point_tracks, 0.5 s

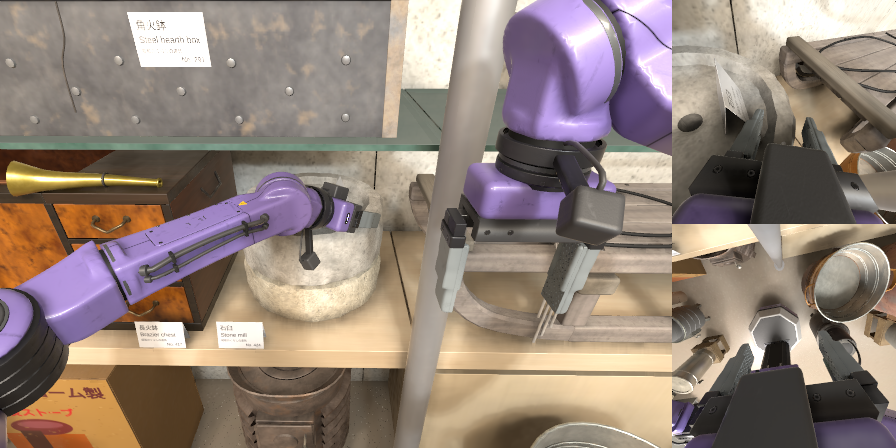R 156 66 332, 0 86 50, 100 1 -1, 94. L 46 -17 678, 60 6 80, 75 30 -58, 57. Camera 553, 0 -86 -50
0: (536.8, 174.5, 0.271)
1: (439.5, 292.0, 0.332)
2: (560.4, 293.3, 0.331)
10: (319.8, 208.5, 0.582)
11: (375.0, 220.1, 0.655)
12: (343.7, 208.8, 0.700)

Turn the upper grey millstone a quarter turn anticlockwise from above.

0: (538.2, 174.9, 0.271)
1: (440.5, 292.3, 0.332)
2: (561.6, 293.8, 0.330)
10: (320.8, 208.3, 0.581)
11: (376.0, 220.1, 0.655)
12: (344.6, 208.7, 0.700)
